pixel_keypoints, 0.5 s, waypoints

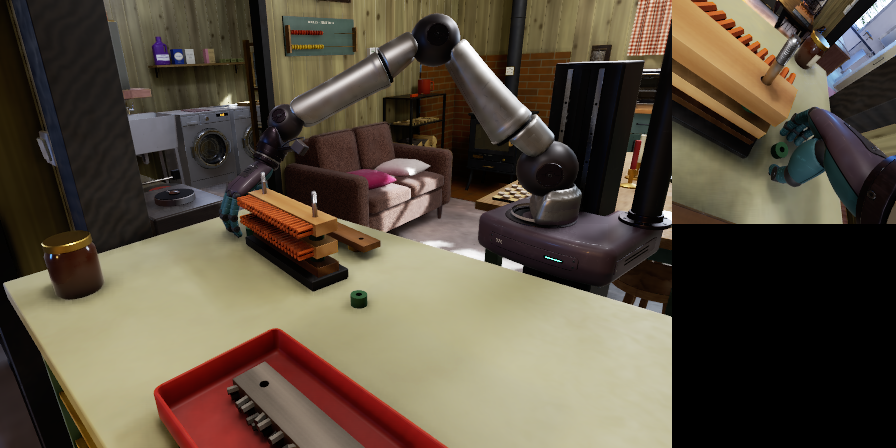R -182 5 921, 5 93 35, -81 25 -54, 49, tips 15 15 124, 21 80 126, 4 78 126, -12 77 121, -28 79 109. Base. Camera 1294, -4 -93 -35

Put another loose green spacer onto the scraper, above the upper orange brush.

R409422500427498497404508505t500506500i500493500m500494499r500496500l500497500 B500500500
